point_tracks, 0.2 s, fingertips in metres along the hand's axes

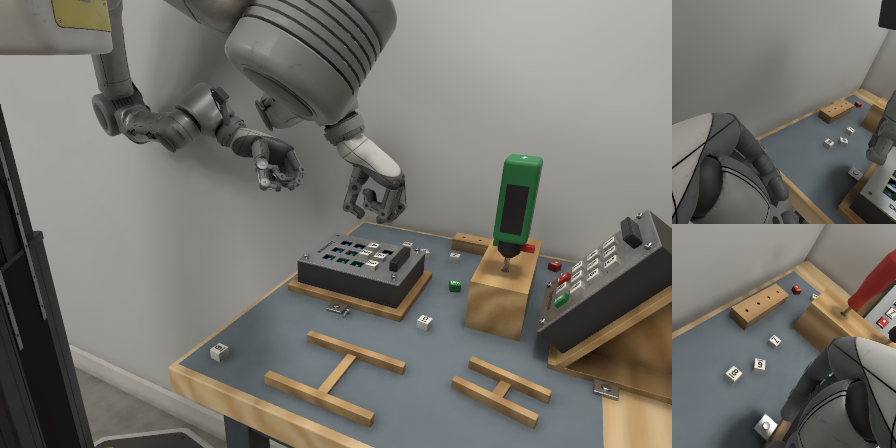R 57 -9 765, -15 87 47, 94 27 -20, 9, tips 17 33 123, 18 69 124, 7 47 79, -11 43 71. L -97 -66 854, 32 88 -35, -85 10 -52, 3, tips 17 -36 122, 18 -65 124, 7 -47 81, -11 -44 71. Base. Camera 1230, 1 -93 -36
0: (382.9, 151.4, 0.709)
1: (360.5, 215.7, 0.768)
2: (376.9, 220.3, 0.763)
3 thumb: (0.017, 0.033, 0.123)
4 index: (0.018, 0.069, 0.124)
5 middle: (0.007, 0.047, 0.079)
6 ring: (-0.011, 0.043, 0.071)
10: (267.1, 136.9, 0.896)
11: (278.2, 188.6, 0.848)
12: (289.3, 187.8, 0.860)
13 thumb: (0.017, -0.036, 0.122)
14 index: (0.018, -0.065, 0.124)
15 middle: (0.007, -0.047, 0.081)
16 ring: (-0.011, -0.044, 0.071)
base: (0.000, 0.000, 0.000)

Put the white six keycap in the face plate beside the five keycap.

0: (388.2, 153.6, 0.716)
1: (370.3, 215.4, 0.784)
2: (385.0, 221.3, 0.771)
3 thumb: (0.016, 0.033, 0.123)
4 index: (0.018, 0.068, 0.123)
5 middle: (0.007, 0.047, 0.080)
10: (267.3, 136.8, 0.896)
11: (278.2, 188.5, 0.847)
12: (289.5, 187.8, 0.860)
14 index: (0.019, -0.065, 0.123)
16 ring: (-0.010, -0.044, 0.072)
